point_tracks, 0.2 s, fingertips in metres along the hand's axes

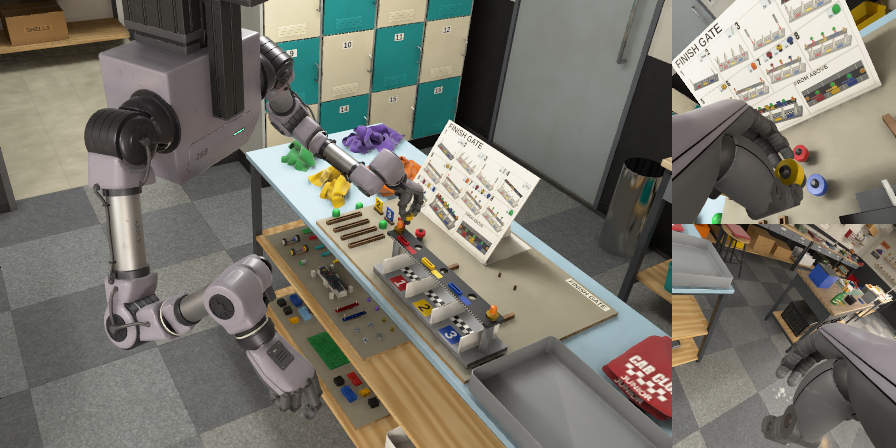R -74 300 1111, -5 82 57, 86 32 -40, 43, tips 15 18 124, 23 76 125, 5 76 125, -11 40 65, -27 38 59. L 213 -29 1919, -4 82 57, -71 38 -59, 25, tips 15 -26 124, 22 -66 125, 5 -66 125, -12 -43 56, -28 -40 51. Base. Camera 1203, 4 -82 -57
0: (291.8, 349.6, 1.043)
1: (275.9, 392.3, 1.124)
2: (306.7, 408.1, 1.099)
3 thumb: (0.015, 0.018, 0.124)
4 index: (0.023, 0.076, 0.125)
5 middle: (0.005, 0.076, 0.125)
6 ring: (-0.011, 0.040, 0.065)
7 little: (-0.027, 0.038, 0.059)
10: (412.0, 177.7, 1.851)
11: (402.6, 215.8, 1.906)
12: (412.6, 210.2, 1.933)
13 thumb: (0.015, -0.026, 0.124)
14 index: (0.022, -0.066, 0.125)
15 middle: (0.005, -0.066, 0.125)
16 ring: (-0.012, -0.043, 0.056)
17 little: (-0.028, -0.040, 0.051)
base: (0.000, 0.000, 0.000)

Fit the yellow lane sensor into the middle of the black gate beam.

0: (291.8, 349.8, 1.042)
1: (276.0, 392.6, 1.123)
2: (306.7, 408.3, 1.098)
6 ring: (-0.012, 0.040, 0.065)
10: (433.9, 179.0, 1.836)
11: (425.4, 216.5, 1.895)
12: (431.9, 212.7, 1.913)
13 thumb: (0.017, -0.044, 0.119)
14 index: (0.021, -0.058, 0.123)
15 middle: (0.005, -0.058, 0.122)
17 little: (-0.027, -0.040, 0.051)
